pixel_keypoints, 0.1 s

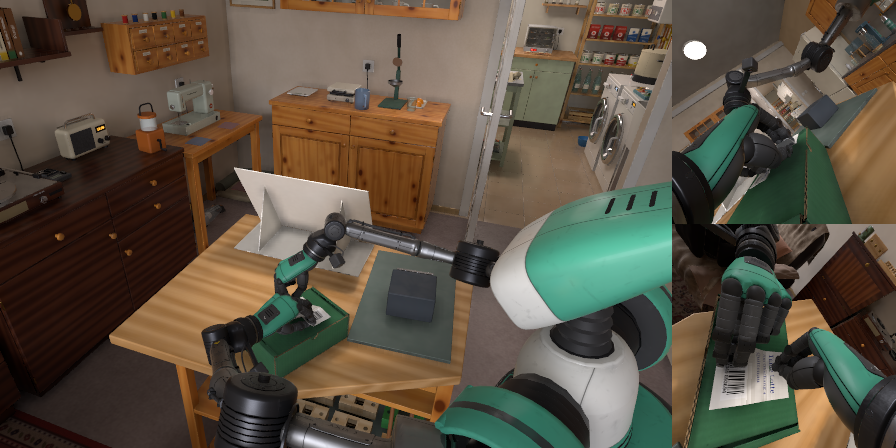R -107 192 1081, -4 87 49, -97 9 -23, 0, tips 16 50 121, 25 46 124, 4 46 123, -10 43 56, -22 42 51. L -64 222 1017, 51 33 80, -58 82 3, 0, tips 14 -41 124, 24 -51 125, 5 -51 125, -10 -43 56, -22 -42 51. Base. Camera 791, 3 -87 -49

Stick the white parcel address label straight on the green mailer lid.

R455557503459617503451619503t499499500i498501501m501500501r500501499l500501499 L439630500t501487495i498508496m500508495r500500500l501500500 B500500500
